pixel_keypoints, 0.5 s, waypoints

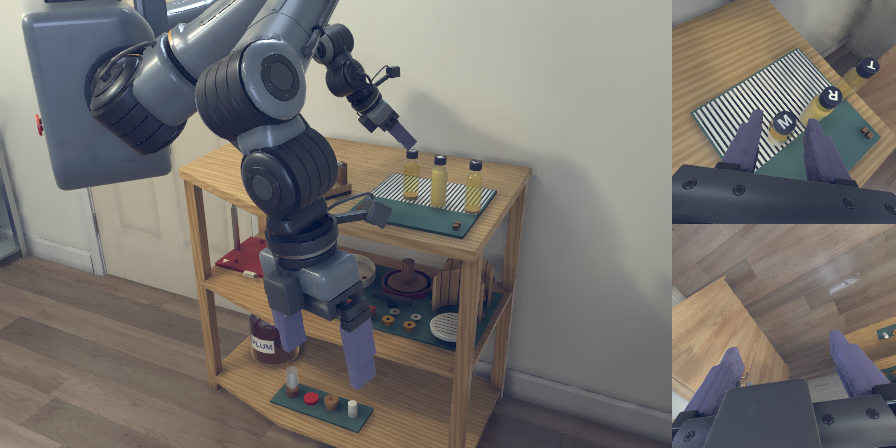R -11 136 697, 15 88 44, -70 -22 68, 94. L 160 -198 1539, 66 57 49, 27 42 -86, 44. Base. Camera 659, -2 -90 -44

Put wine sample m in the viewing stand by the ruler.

R469544500 L543345514580401512570387512 B500500500
